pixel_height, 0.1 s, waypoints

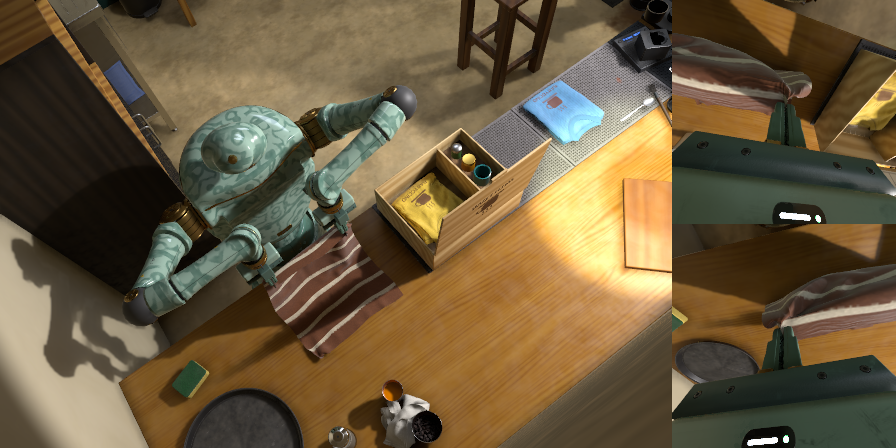R -396 1430 542, 9 99 -12, 80 0 60, 3. L -196 1432 689, 10 99 -12, 80 0 60, 2. Base. Camera 1650, -13 89 44, 99 15 0

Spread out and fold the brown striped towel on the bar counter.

R270279219499501500502 L341227217501500500498 B500499500
